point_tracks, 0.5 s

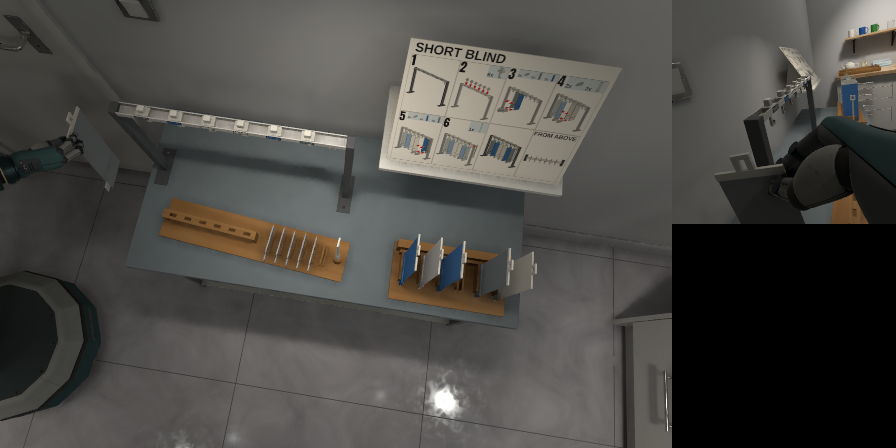R -626 -202 1089, 21 -59 78, 98 16 -15, 0, tips 15 43 124, 21 52 125, 5 53 125. Base. Camera 1316, 1 -27 -96
0: (34.4, 162.5, 0.996)
1: (67.1, 137.1, 1.091)
2: (74.7, 138.2, 1.088)
3: (0.015, 0.043, 0.124)
4: (0.021, 0.052, 0.125)
5: (0.005, 0.053, 0.125)
base: (0.000, 0.000, 0.000)

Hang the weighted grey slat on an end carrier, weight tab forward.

0: (44.4, 169.2, 0.950)
1: (82.5, 142.7, 1.043)
2: (89.8, 144.0, 1.038)
3: (0.022, 0.082, 0.099)
4: (0.018, 0.023, 0.107)
5: (0.005, 0.037, 0.115)
